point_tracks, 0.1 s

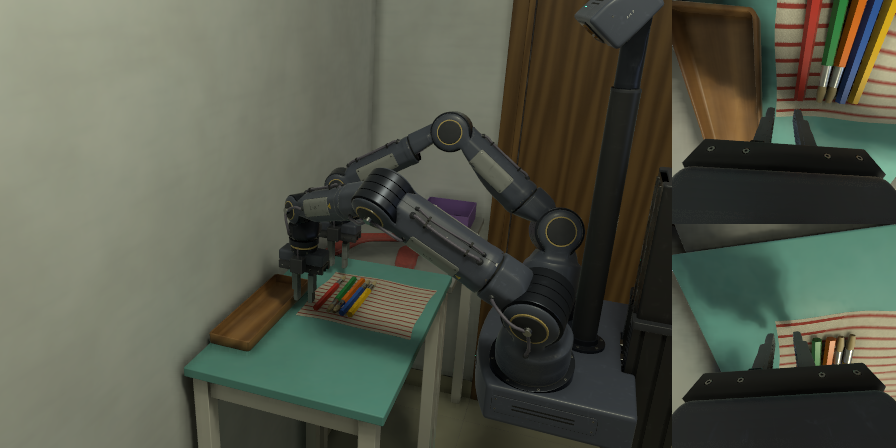R 6 102 1701, -2 93 36, 93 15 -34, 26. L -75 171 1508, -1 93 36, 92 15 -35, 26. Base. Camera 744, 1 -93 -36
0: (338.0, 219.4, 1.658)
1: (329.4, 259.6, 1.709)
2: (345.2, 262.5, 1.694)
10: (303.1, 248.4, 1.464)
11: (312.1, 296.4, 1.500)
12: (294.7, 292.8, 1.516)
base: (0.000, 0.000, 0.000)

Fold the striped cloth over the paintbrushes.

0: (338.9, 225.2, 1.663)
1: (330.3, 265.2, 1.714)
2: (346.1, 268.0, 1.698)
10: (303.7, 252.0, 1.469)
11: (312.6, 300.0, 1.504)
12: (295.2, 296.4, 1.519)
